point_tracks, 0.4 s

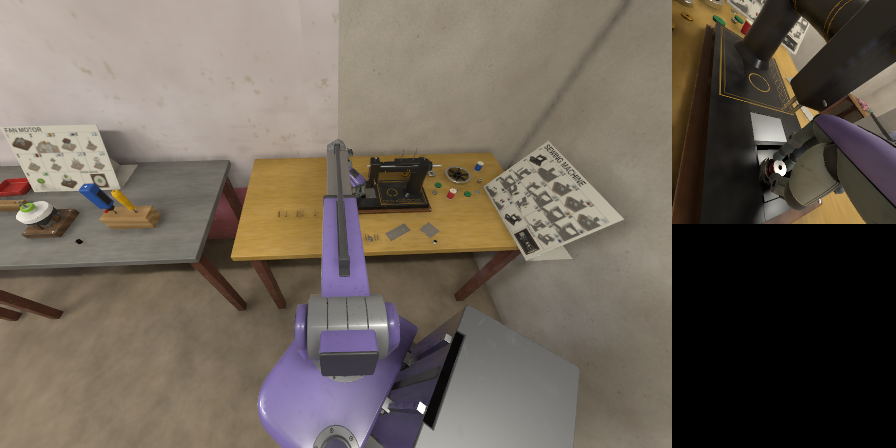R 101 -147 1146, 1 67 74, 79 45 -42, 12, tips 15 34 121, 24 61 122, 6 59 123, -8 29 64, -17 31 56. Base. Head -55 53. Camera 1669, 0 -60 -80
0: (357.8, 171.0, 1.057)
1: (353.5, 190.7, 1.153)
2: (359.1, 193.4, 1.140)
3: (0.015, 0.034, 0.121)
4: (0.024, 0.061, 0.122)
5: (0.006, 0.059, 0.123)
6: (-0.008, 0.029, 0.064)
7: (-0.017, 0.031, 0.056)
base: (0.000, 0.000, 0.000)
head: (-0.963, 0.926)

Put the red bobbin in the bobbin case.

0: (357.7, 171.2, 1.058)
1: (353.3, 190.8, 1.154)
2: (359.3, 193.6, 1.140)
3: (0.015, 0.033, 0.121)
4: (0.024, 0.063, 0.123)
5: (0.006, 0.060, 0.123)
6: (-0.008, 0.028, 0.064)
7: (-0.016, 0.031, 0.057)
